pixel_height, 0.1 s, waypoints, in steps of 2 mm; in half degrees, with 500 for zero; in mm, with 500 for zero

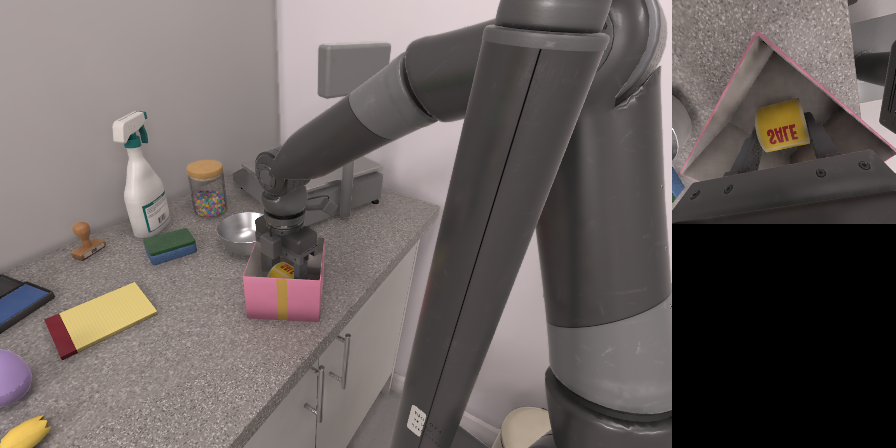R -70 461 544, 0 100 0, 77 0 -64, 56. Camera 1414, 2 52 85, 100 -5 0

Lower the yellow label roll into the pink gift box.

R286279475501500500490
